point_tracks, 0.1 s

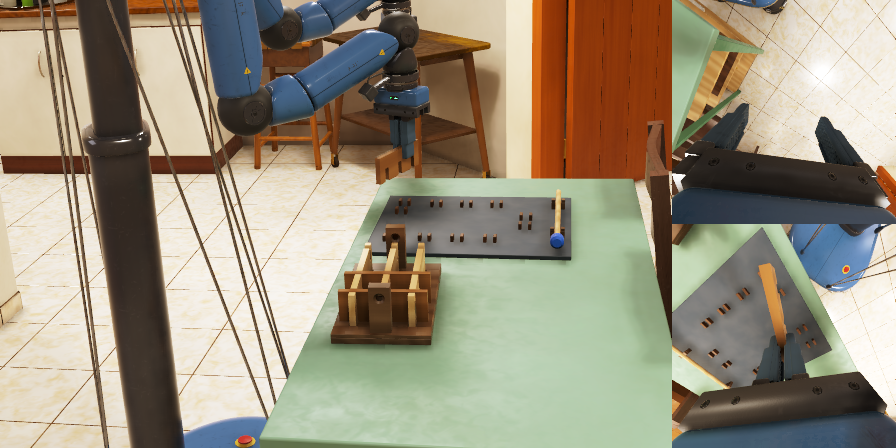R 128 -139 1979, 6 93 35, -82 -15 56, 9. L 146 -372 2462, 6 94 34, -25 -32 92, 94. Base. Camera 705, -6 -94 -34
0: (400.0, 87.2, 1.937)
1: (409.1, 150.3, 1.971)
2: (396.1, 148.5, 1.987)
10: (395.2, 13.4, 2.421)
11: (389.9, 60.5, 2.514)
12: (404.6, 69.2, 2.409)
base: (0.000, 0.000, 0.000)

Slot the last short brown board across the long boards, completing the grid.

0: (399.6, 95.0, 1.880)
1: (406.7, 159.9, 1.913)
2: (399.1, 158.1, 1.928)
10: (395.1, 13.4, 2.421)
11: (389.8, 60.5, 2.514)
12: (404.6, 69.2, 2.410)
